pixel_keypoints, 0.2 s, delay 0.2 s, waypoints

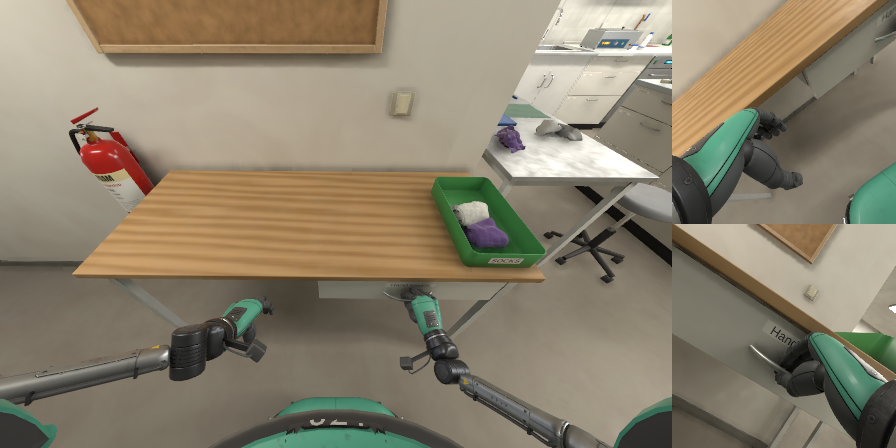R 219 233 707, -16 -5 99, -6 -100 -6, 0, tips 15 42 123, 22 50 124, 5 46 121, -12 48 121, -28 51 109. L -185 263 568, 11 69 72, -15 72 -68, 72, tips 15 -3 125, 21 -90 126, 4 -91 125, -12 -91 122, -28 -93 108. Base. Head 0 43. Camera 1383, 0 -70 -72

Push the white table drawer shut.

R588626511567607509567598509t503526488i498490495m500502501r500501500l500499499 L408622503420683501433626502t500500500i500500500m500500500r500500500l501501501 B499500500
